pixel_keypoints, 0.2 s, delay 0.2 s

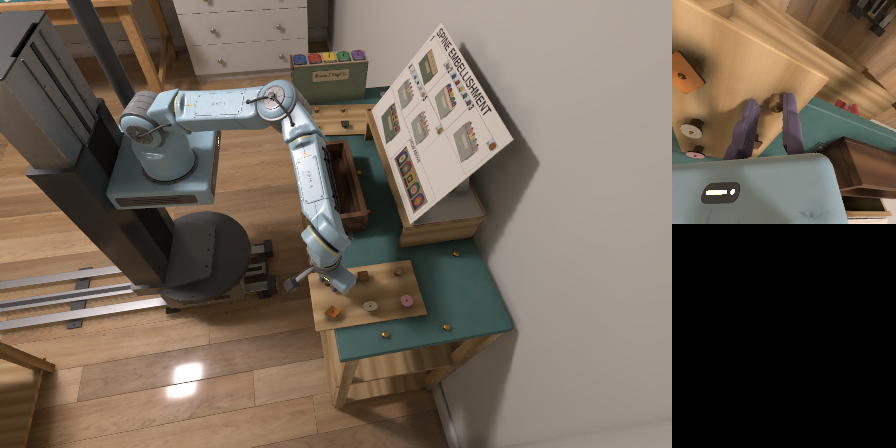R -28 135 923, -4 55 83, -76 -55 33, 28. Base. Camera 1670, 4 -55 -83

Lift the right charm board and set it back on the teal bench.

R483536476492582477478566478 B500500500
